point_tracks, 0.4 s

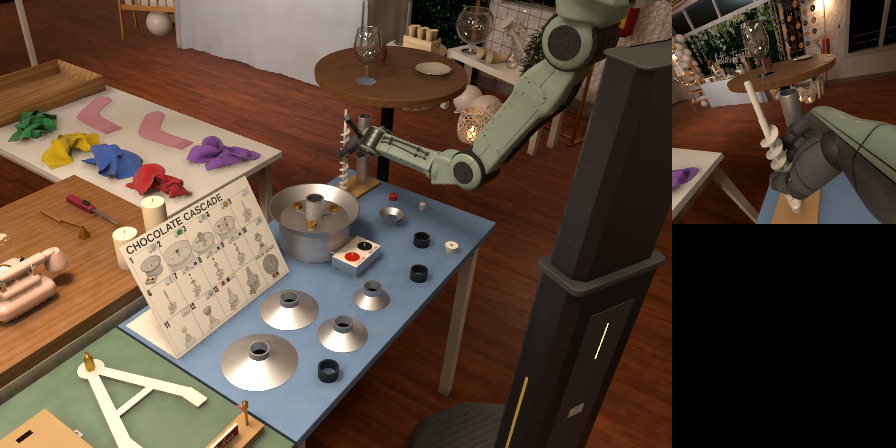R 34 -241 2016, -61 28 74, 60 -44 67, 26, tips 20 31 149, 31 77 150, 8 76 150, -13 48 80. Base. Camera 1113, 3 -83 -56
0: (369.8, 134.5, 1.928)
1: (341.4, 151.5, 2.001)
2: (349.7, 146.3, 2.031)
3: (0.020, 0.031, 0.149)
4: (0.031, 0.077, 0.150)
5: (0.008, 0.076, 0.150)
6: (-0.013, 0.048, 0.080)
base: (0.000, 0.000, 0.000)

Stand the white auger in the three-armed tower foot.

0: (369.8, 134.5, 1.928)
1: (343.0, 150.5, 2.006)
2: (348.2, 147.3, 2.026)
3: (0.021, 0.050, 0.144)
4: (0.030, 0.070, 0.148)
5: (0.008, 0.067, 0.147)
6: (-0.013, 0.048, 0.076)
